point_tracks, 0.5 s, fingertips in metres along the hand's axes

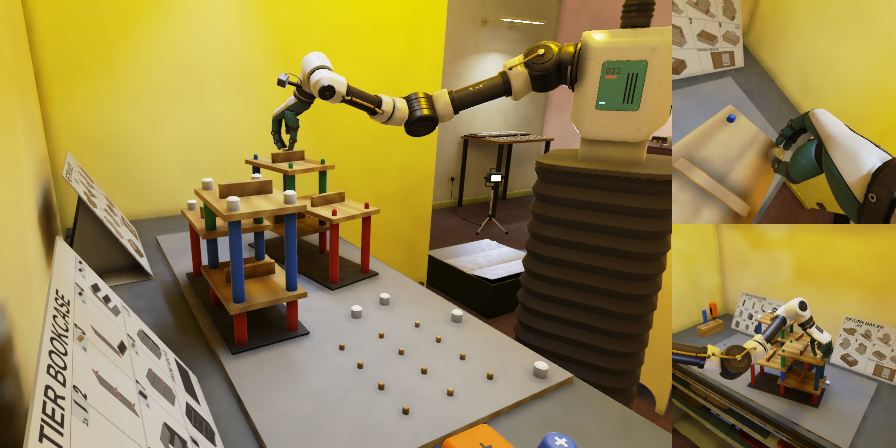R -139 -219 1251, -1 96 28, -75 -20 63, 19, tips 15 28 124, 24 63 125, 6 62 125, -10 41 58, -22 41 53. Base. Camera 450, 1 -96 -30
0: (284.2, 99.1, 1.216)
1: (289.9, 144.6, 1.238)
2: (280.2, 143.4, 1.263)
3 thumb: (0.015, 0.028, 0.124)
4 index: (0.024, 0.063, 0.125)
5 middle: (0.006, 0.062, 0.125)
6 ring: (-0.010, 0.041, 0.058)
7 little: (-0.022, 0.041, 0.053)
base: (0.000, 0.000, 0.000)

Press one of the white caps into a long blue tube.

0: (284.7, 97.2, 1.212)
1: (288.5, 142.7, 1.239)
2: (282.5, 141.9, 1.254)
3 thumb: (0.015, 0.036, 0.124)
4 index: (0.024, 0.053, 0.125)
5 middle: (0.006, 0.057, 0.125)
6 ring: (-0.010, 0.041, 0.066)
7 little: (-0.021, 0.039, 0.060)
